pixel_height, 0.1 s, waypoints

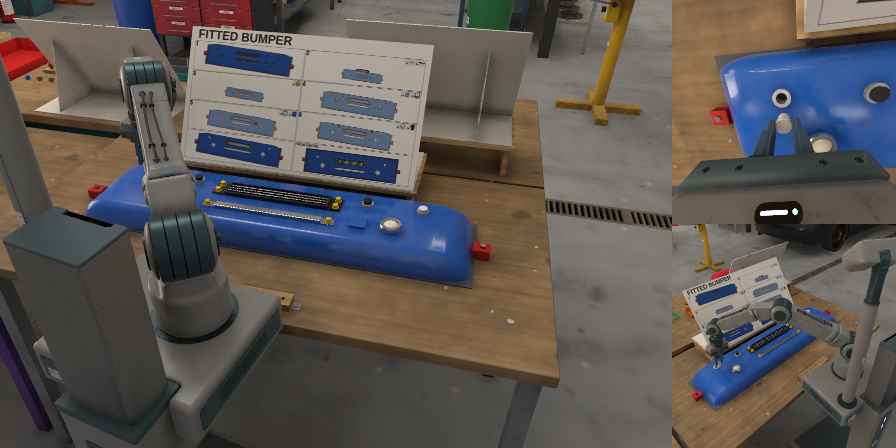R -540 763 1405, -9 100 2, 96 10 -25, 23. Base. Camera 890, 0 57 82, 100 0 0

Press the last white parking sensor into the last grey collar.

R150158119501500500477 B500500500
